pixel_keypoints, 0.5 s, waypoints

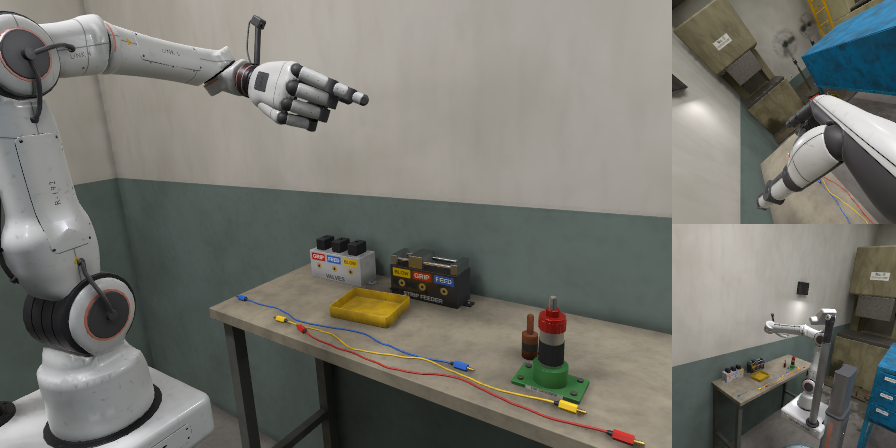R 28 -233 853, 95 24 18, 12 27 -96, 97, tips 21 -16 175, 21 143 178, 9 62 108, -14 56 100, -30 54 90. Base. Camera 1355, -8 -97 -24

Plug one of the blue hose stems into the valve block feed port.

R447303533496343537510340580t500523501i500480500m500499498r500501494l501502495 B500500500
